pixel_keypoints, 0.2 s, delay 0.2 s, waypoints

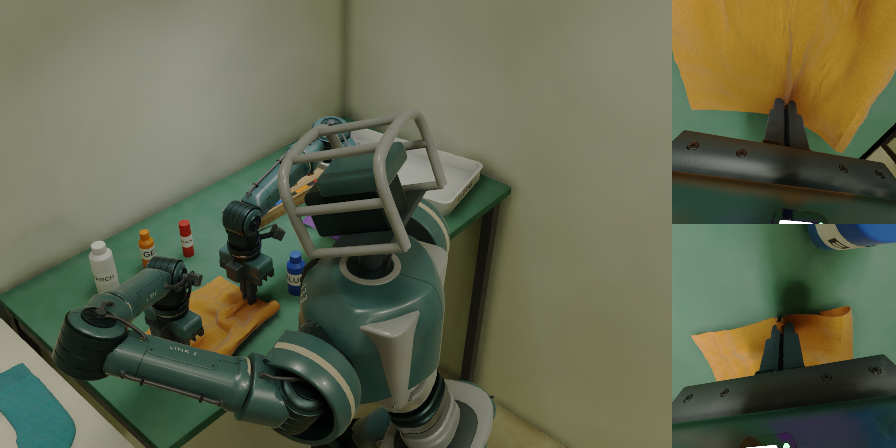R -186 158 1580, 0 81 59, 81 34 -48, 2. L -306 259 1443, 0 81 59, 81 35 -47, 2. Base. Camera 1073, -1 -81 -59

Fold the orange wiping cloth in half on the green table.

R409543502407605503418613501 L336630501347699502341693500 B500500500
